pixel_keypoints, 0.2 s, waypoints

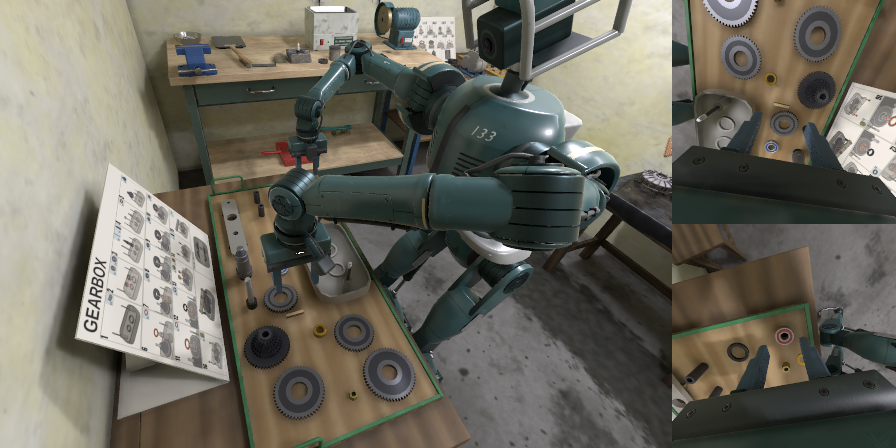R -92 -167 1062, -6 73 68, 93 -20 30, 43. L -74 109 627, -7 73 68, -93 20 -31, 60. Base. Camera 676, 7 -73 -68

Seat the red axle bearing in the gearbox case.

R471370499 L459517500 B500500500
